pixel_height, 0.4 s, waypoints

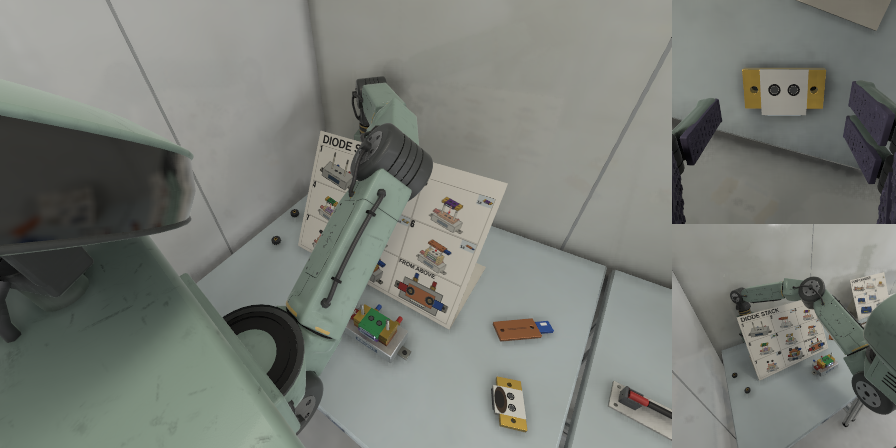R 45 544 761, -3 100 -6, -94 0 35, 90. Base. Camera 612, -8 67 73, 99 11 0

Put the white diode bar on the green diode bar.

R372192026500500500500 B500500500
